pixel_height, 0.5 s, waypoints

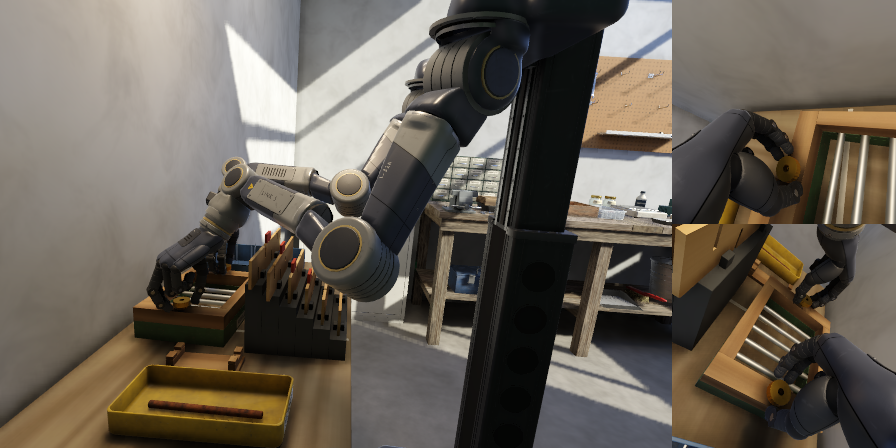R -245 291 817, 0 100 0, -15 0 -99, 33, tips 15 23 125, 24 71 125, 7 71 126, -10 40 66, -21 40 59. L -264 291 619, -1 100 1, 81 0 59, 32, tips 15 -23 124, 24 -70 125, 7 -70 125, -10 -40 66, -22 -40 59. Base. Camera 369, 1 21 98, 100 -7 0

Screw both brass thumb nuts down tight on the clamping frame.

R223264078500420500501t500500500i500500500m500500500r500500500l500499501 L181299078499419499501t500500500i500500500r500500500l500500500 B500500500
